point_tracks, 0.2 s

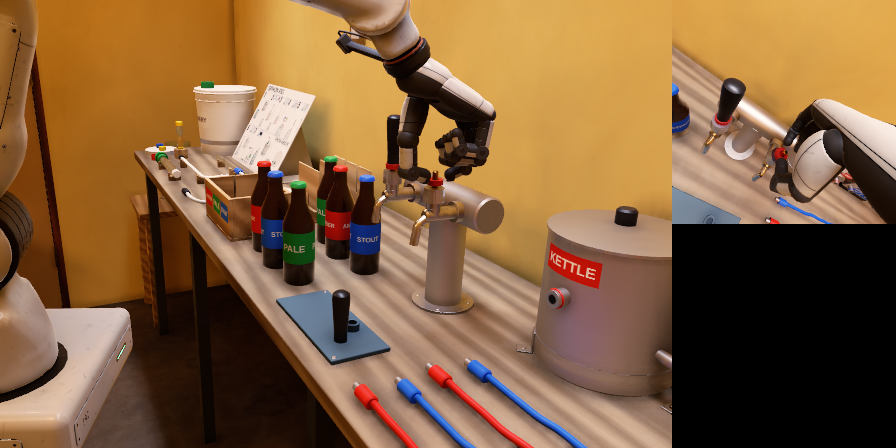R 156 -61 919, -2 95 30, 90 -11 42, 14, tips 24 42 155, 25 91 156, 9 62 105, -14 57 94, -30 55 84. Base. Camera 467, 1 -95 -31
0: (442.9, 103.4, 0.883)
1: (428.1, 183.9, 0.912)
2: (446.4, 182.0, 0.926)
3: (0.024, 0.042, 0.155)
4: (0.025, 0.091, 0.156)
5: (0.009, 0.062, 0.105)
6: (-0.014, 0.057, 0.094)
7: (-0.030, 0.055, 0.084)
base: (0.000, 0.000, 0.000)

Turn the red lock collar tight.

0: (443.4, 102.7, 0.882)
1: (430.3, 183.8, 0.909)
2: (445.3, 180.6, 0.929)
3: (0.024, 0.041, 0.155)
7: (-0.030, 0.056, 0.084)
